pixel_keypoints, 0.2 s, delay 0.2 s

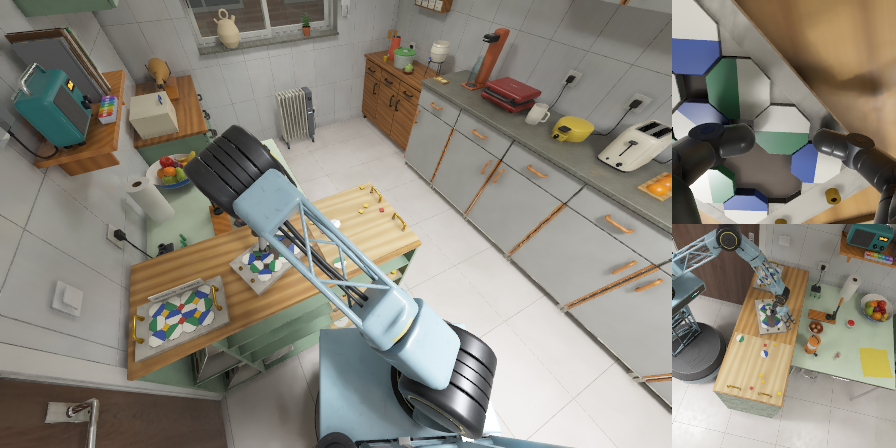R -294 76 1049, 0 61 79, -6 -79 61, 49, tips 0 -37 159, 30 122 160, 0 35 161, -30 122 159. Base. Camera 908, 0 -62 -79

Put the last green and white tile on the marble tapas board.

R435496466439534464441511473t500498502i500503497m500501502r500501498 B500500500
